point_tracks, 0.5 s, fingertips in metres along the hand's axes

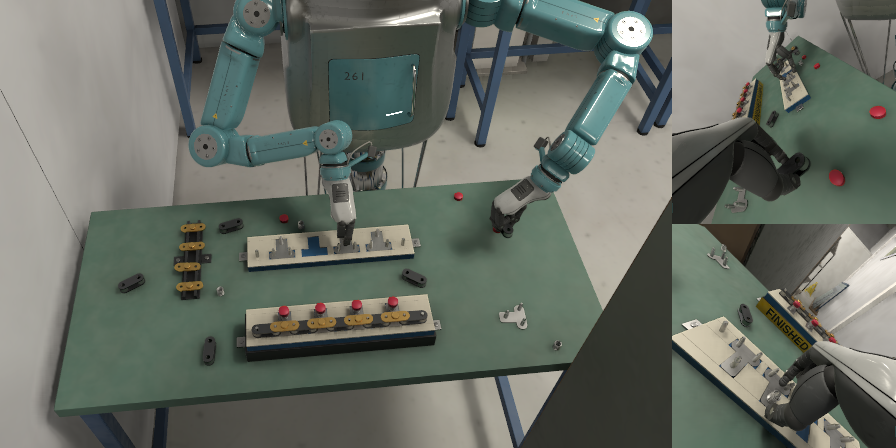R 20 20 1436, 0 63 78, 9 77 -63, 19, tips 15 24 124, 15 70 126, 7 45 65. L 370 3 1411, 2 63 78, 92 -32 23, 4, tips 15 -32 124, 16 -58 125, 7 -45 63. Base. Camera 1170, -1 -63 -78
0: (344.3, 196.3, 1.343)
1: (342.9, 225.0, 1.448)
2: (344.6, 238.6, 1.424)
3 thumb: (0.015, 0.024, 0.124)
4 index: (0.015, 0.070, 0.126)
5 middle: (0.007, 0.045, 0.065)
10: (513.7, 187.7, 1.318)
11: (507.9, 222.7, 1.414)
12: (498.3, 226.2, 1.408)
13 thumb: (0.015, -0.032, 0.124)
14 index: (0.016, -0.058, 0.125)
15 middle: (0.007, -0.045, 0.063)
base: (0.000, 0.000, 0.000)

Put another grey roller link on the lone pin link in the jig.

0: (313.2, 201.1, 1.262)
1: (314.1, 226.5, 1.375)
2: (315.9, 250.5, 1.335)
3 thumb: (0.015, 0.007, 0.124)
4 index: (0.015, 0.087, 0.126)
5 middle: (0.007, 0.044, 0.074)
10: (470.0, 188.2, 1.310)
11: (464.8, 222.5, 1.407)
12: (459.1, 227.6, 1.399)
13 thumb: (0.016, -0.042, 0.121)
14 index: (0.017, -0.049, 0.122)
